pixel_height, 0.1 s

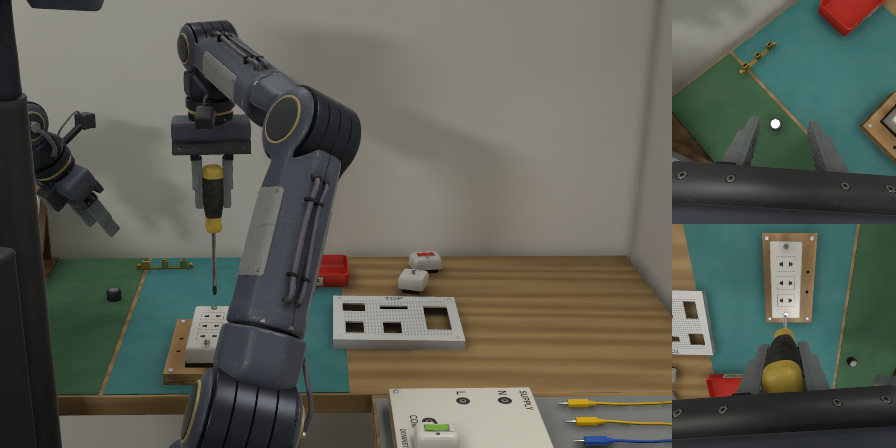R -177 502 1438, -1 100 -1, -99 -1 -11, 29. L -372 582 1552, 39 84 38, 70 0 -71, 50. Base. Camera 726, 0 35 94, 100 0 0

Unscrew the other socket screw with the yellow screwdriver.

R213198224500552500471 L099222144 B500500500
